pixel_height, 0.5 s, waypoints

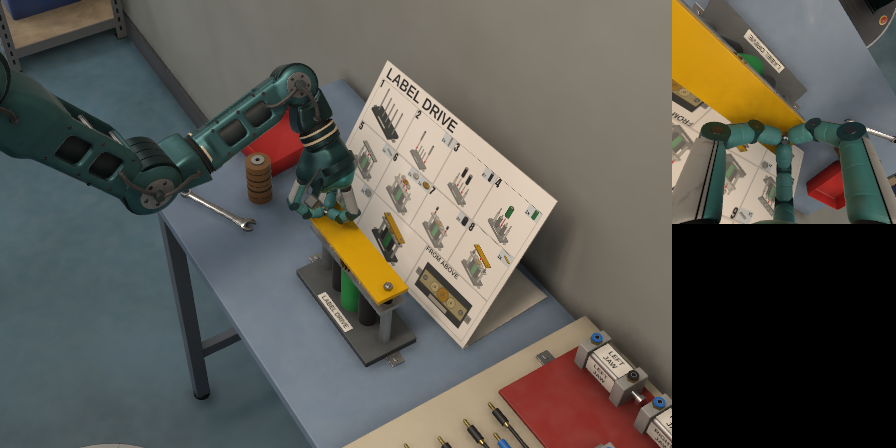R -9 1113 1046, 0 100 0, -72 0 69, 9, tips 0 -12 136, 12 7 136, -11 6 136. Base. Camera 1263, 0 74 68, 100 -1 0

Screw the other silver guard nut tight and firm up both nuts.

R326212152500500500503t500498500i502501500m498501500 B500500500
